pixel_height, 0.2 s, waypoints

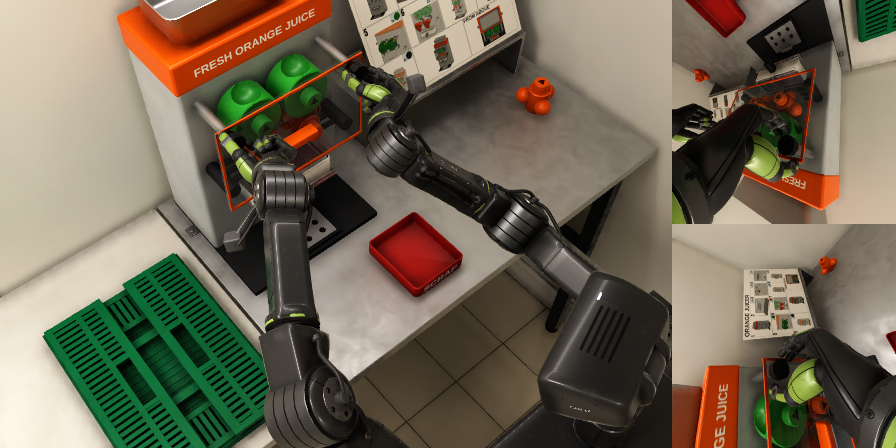R 20 901 993, -63 0 78, 67 51 54, 45, tips 15 16 124, 23 76 125, 6 77 125, -10 40 66, -21 39 59. L -180 898 834, -63 0 77, -44 -82 -37, 45, tips 15 -17 124, 24 -77 125, 6 -77 125, -10 -40 66, -21 -39 60. Base. Camera 1305, -2 80 60, 100 2 0

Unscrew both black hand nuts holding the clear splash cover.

R359074404500500500481t500512500i500489500m500489500r500500500l500500500 L236143406500500500480t500488500i500512500m500512500r500500499l500500500 B500500500
